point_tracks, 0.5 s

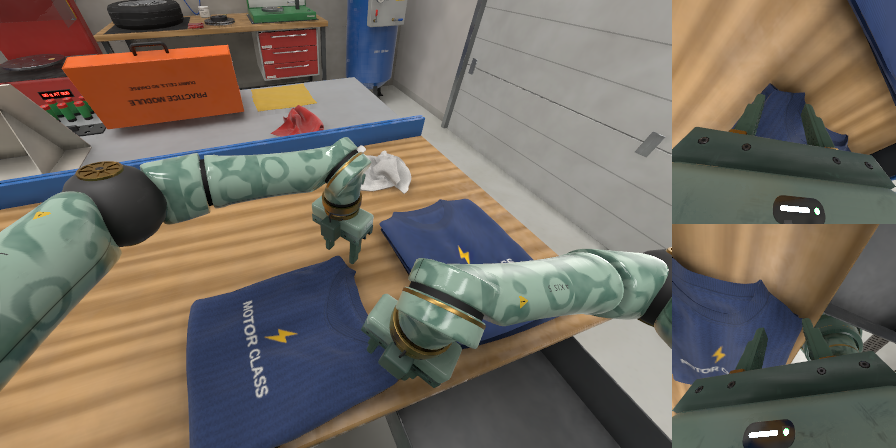R 84 209 417, -10 65 76, 79 52 -34, 49. L 12 56 571, 1 69 72, 79 43 -43, 52. Base. Head 0 46. Camera 1333, 0 -70 -72
0: (413.7, 330.8, 0.326)
1: (370.2, 342.3, 0.428)
2: (408.3, 372.9, 0.405)
10: (340.9, 207.8, 0.485)
11: (354.6, 257.4, 0.555)
12: (327.6, 241.3, 0.586)
base: (0.000, 0.000, 0.000)
head: (0.000, 0.799)

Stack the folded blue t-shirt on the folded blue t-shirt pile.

0: (402.9, 339.3, 0.324)
1: (368.1, 339.9, 0.436)
2: (397.5, 384.0, 0.400)
10: (333.3, 208.7, 0.492)
11: (345.4, 263.2, 0.549)
12: (327.3, 242.4, 0.596)
